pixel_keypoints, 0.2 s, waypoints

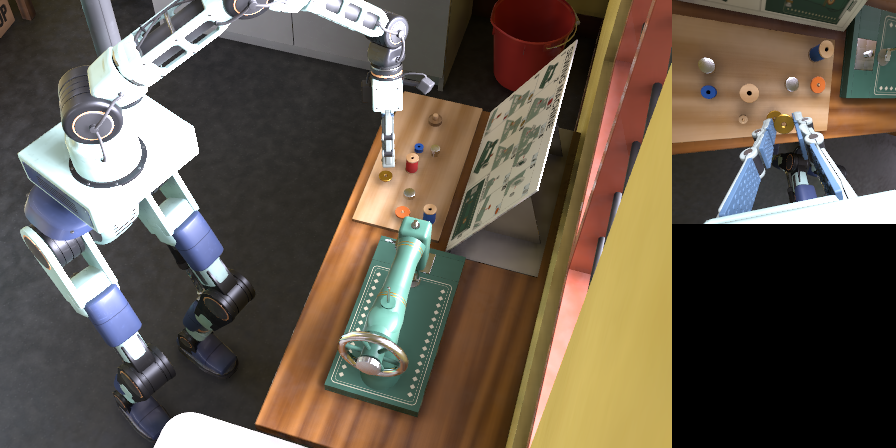R 110 -150 1931, 5 82 57, -3 57 -82, 29. Base. Camera 1547, -2 -60 -80

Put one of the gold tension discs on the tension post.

R546321499548396492550407495 B500500500
